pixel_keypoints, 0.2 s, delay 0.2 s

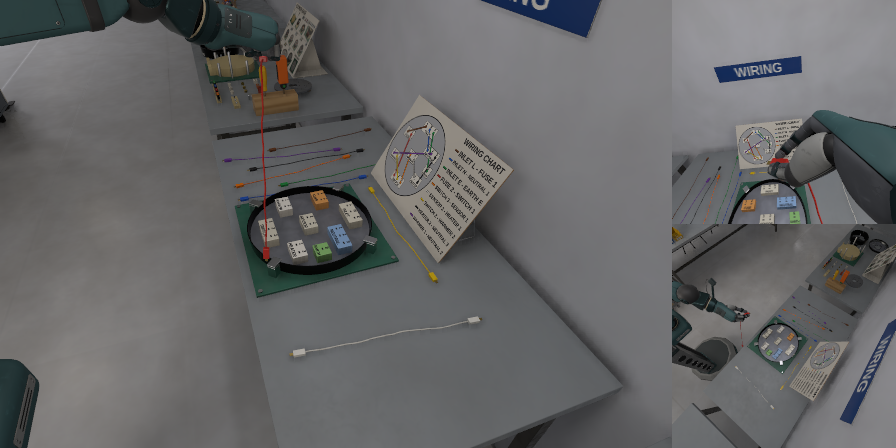R -125 -291 691, 1 4 100, 100 2 -1, 2, tips 17 34 124, 16 58 127, 7 45 64. Base. Camera 766, 0 -76 -65

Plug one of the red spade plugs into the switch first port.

R411190501423247501433247501t501507498i501491497m500500500 B424497546
